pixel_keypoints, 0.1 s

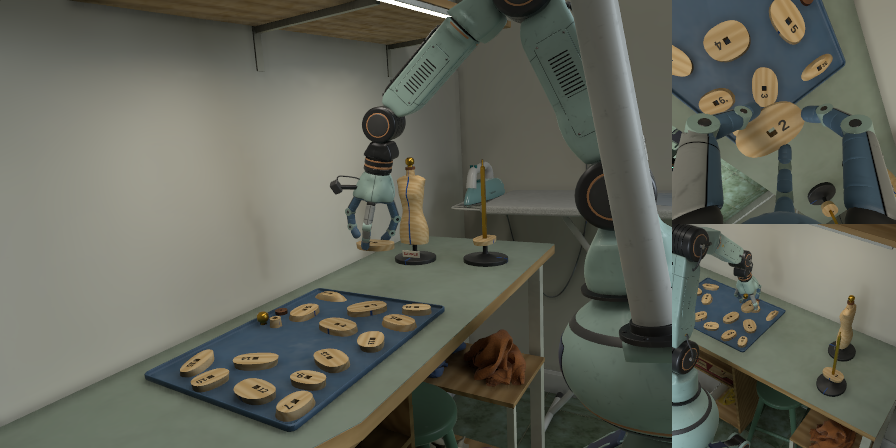R 71 29 1147, -11 94 33, 19 -31 93, 57, tips 0 -39 147, 27 15 145, -34 21 147. Base. Camera 419, -9 -98 -19

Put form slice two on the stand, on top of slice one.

R553424522544507531549494516t500508498i500500500m507491498
